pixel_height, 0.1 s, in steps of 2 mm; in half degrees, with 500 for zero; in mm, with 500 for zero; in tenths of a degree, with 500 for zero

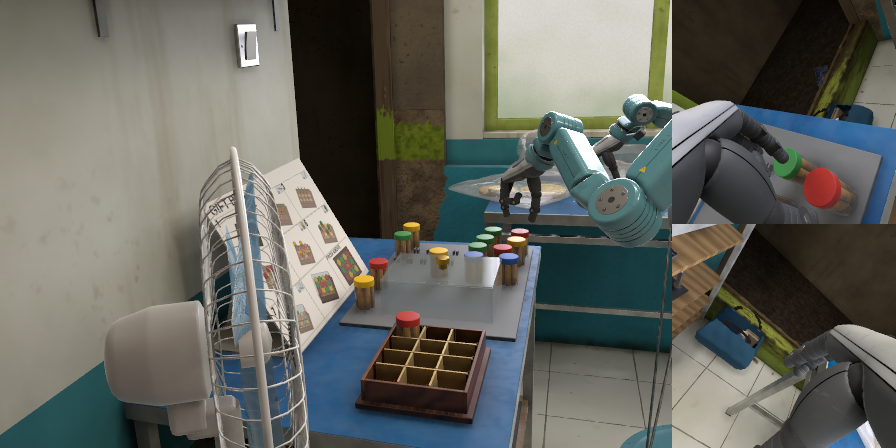R 680 431 1720, 5 100 -2, -91 6 41, 96, tips 15 -12 123, 21 106 124, 4 106 125. L 386 407 1410, -1 100 0, 64 0 -77, 33, tips 15 -14 124, 15 -80 125, 6 -44 74. Base. Camera 1300, -2 28 96, 100 6 0

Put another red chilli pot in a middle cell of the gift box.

R596185434 L519217440501502499501t500499500i500500500m500500500 B500500500
